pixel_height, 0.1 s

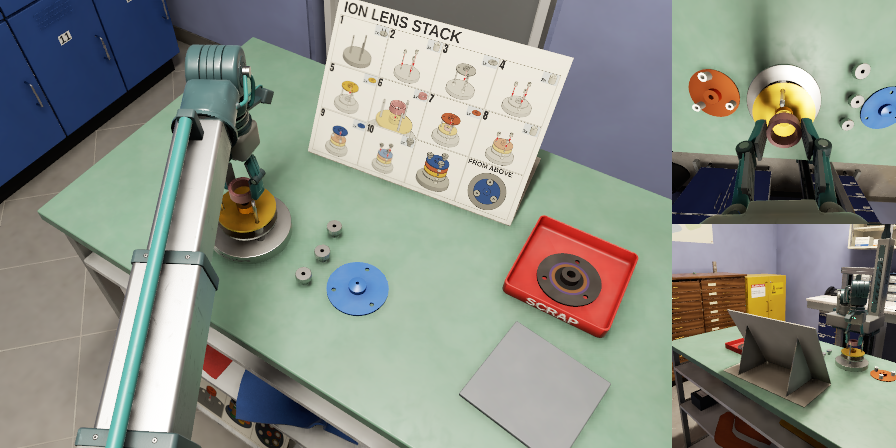R -176 721 660, 0 100 0, 90 0 -44, 43. Camera 845, -2 78 62, 100 3 0

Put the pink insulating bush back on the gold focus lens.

R243190105500500500494
